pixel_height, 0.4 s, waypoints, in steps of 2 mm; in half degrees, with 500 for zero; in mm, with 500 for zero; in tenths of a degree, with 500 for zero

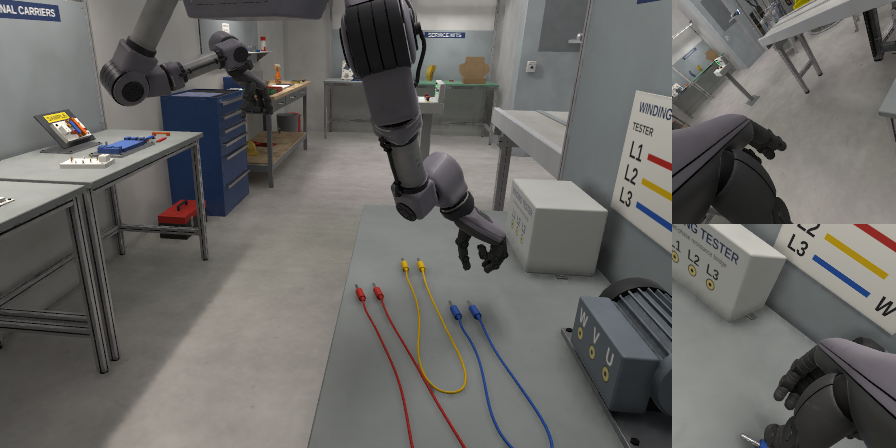R 293 419 895, 0 100 10, 100 -1 2, 24, tips 15 27 125, 22 67 125, 5 66 126, -11 41 66, -27 38 59. L -248 207 1547, 0 100 0, -55 0 -84, 96, tips 15 12 123, 26 -105 124, 5 -106 125, -16 -106 122, -40 -102 103. Base. Camera 1371, 0 35 94, 100 -1 0

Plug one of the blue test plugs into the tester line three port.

R481296450500495500499t500500500i500500500m500501499r500500500l500500500 B500500500
